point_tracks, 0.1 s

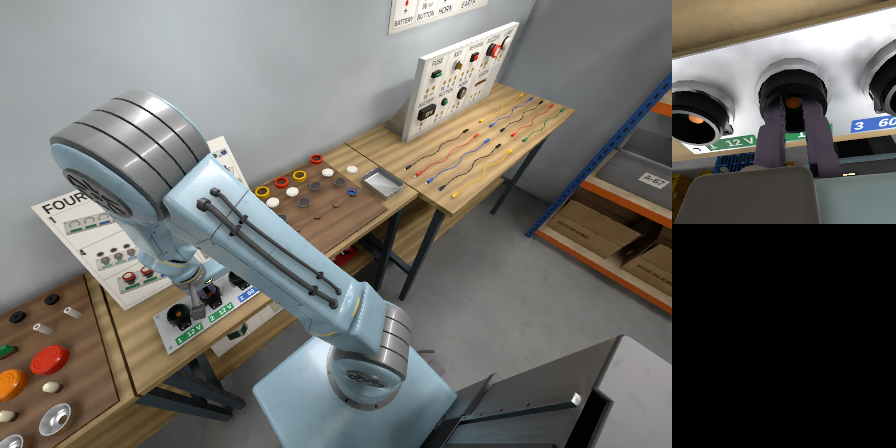R -329 177 673, 1 64 77, 76 -50 41, 13. Base. Camera 1466, 0 -64 -77
0: (184.1, 269.1, 0.581)
1: (198.6, 297.1, 0.666)
2: (211.2, 289.1, 0.680)
base: (0.000, 0.000, 0.000)

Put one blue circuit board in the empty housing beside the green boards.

0: (179.7, 260.9, 0.560)
1: (195.2, 290.9, 0.645)
2: (208.4, 282.8, 0.659)
